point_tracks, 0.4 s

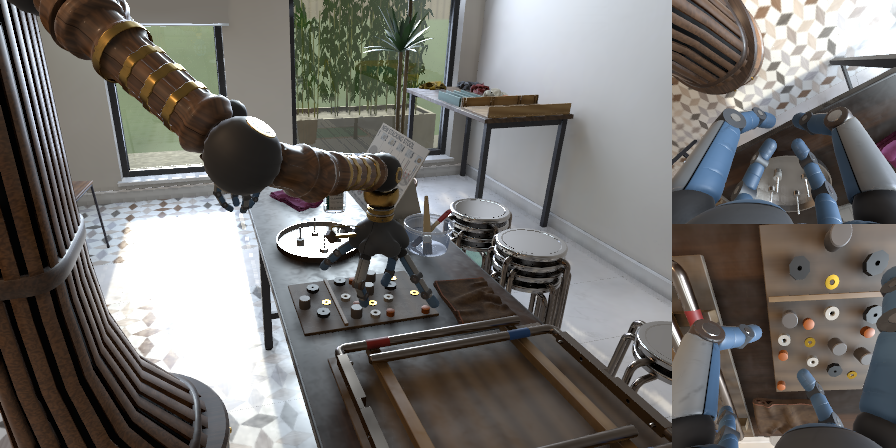R 94 150 1155, -1 92 40, 54 -33 77, 78, tips 0 -56 179, 146 0 157, 0 42 174, -140 0 162. L -301 -61 1562, -1 91 40, -50 -35 79, 40, tips 0 30 179, 30 0 179, 0 -30 179, -30 0 179. Base. Camera 685, 1 -92 -40
0: (377.9, 241.2, 1.107)
1: (365.2, 297.4, 1.117)
2: (385.5, 279.1, 1.193)
3: (0.000, -0.056, 0.179)
4: (0.146, 0.000, 0.157)
5: (0.000, 0.042, 0.174)
6: (-0.140, 0.000, 0.162)
10: (236.0, 166.8, 1.513)
11: (235.4, 200.6, 1.586)
12: (242.1, 206.8, 1.538)
13: (0.000, 0.030, 0.179)
14: (0.030, 0.000, 0.179)
15: (0.000, -0.030, 0.179)
16: (-0.030, 0.000, 0.179)
base: (0.000, 0.000, 0.000)

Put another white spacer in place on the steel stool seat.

0: (377.5, 247.0, 1.114)
1: (368.3, 299.6, 1.136)
2: (381.9, 287.1, 1.187)
3: (0.000, -0.037, 0.168)
5: (0.000, 0.027, 0.163)
6: (-0.146, 0.000, 0.157)
